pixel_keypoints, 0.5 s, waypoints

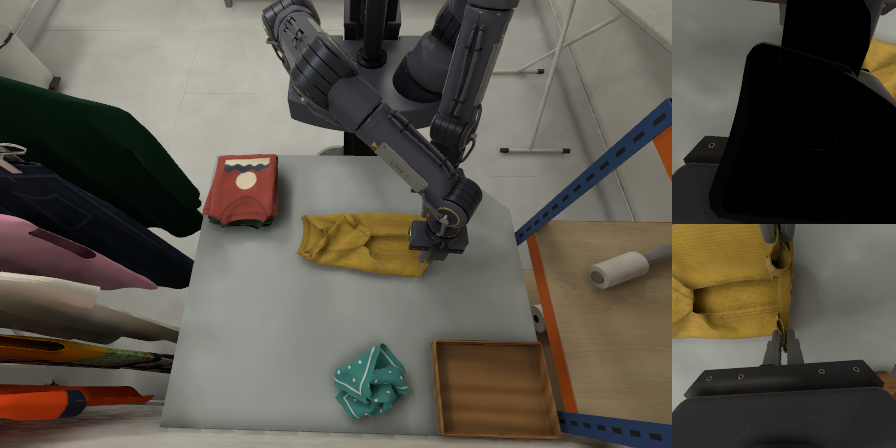R 207 77 791, -1 51 86, 100 8 -3, 7. L 222 -29 838, -4 72 70, -100 -9 3, 3. Base. Camera 817, -2 -42 -91

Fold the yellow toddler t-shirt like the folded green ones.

R582493433565534444581536440 L582398442572465446578465444 B500500500
